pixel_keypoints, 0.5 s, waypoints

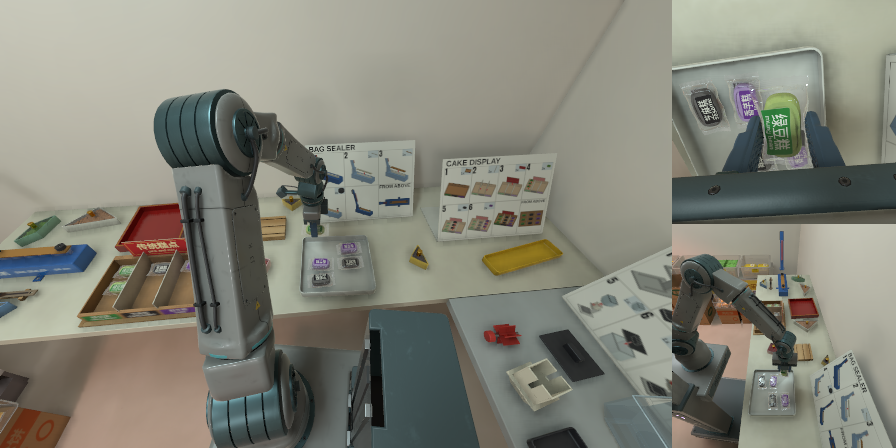R -68 14 810, 0 70 72, 1 -72 70, 38. Base. Head -86 46. Camera 724, 0 -70 -72

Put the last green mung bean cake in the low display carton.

R427466435435520442438503437 B500500500
